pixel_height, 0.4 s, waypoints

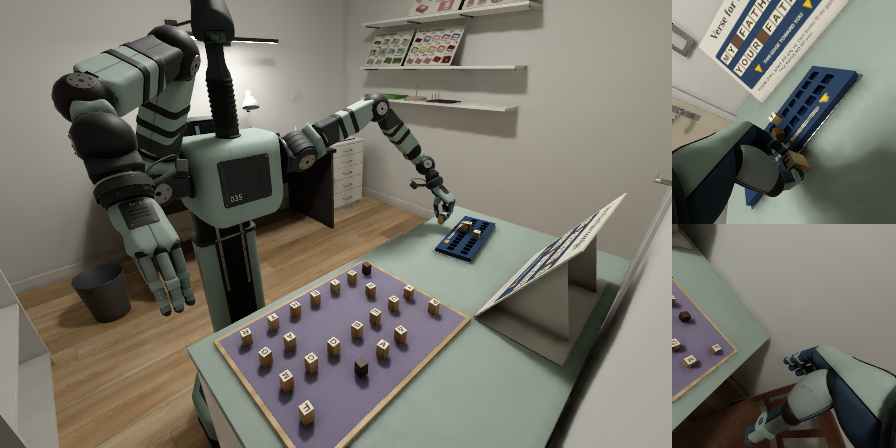R -223 258 342, 0 100 0, 67 0 -74, 81, tips 13 -10 103, 18 89 104, 3 90 105, -11 90 102. L 393 503 1054, 0 100 0, -77 0 64, 7, tips 13 -25 104, 14 -52 105, 6 -37 59, -8 -34 52. Base. Camera 561, 0 45 89, 100 1 0

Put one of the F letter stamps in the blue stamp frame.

R172281303500500500500 L459213088500499500493t502485495i502514495m500500495r500500497 B500500500
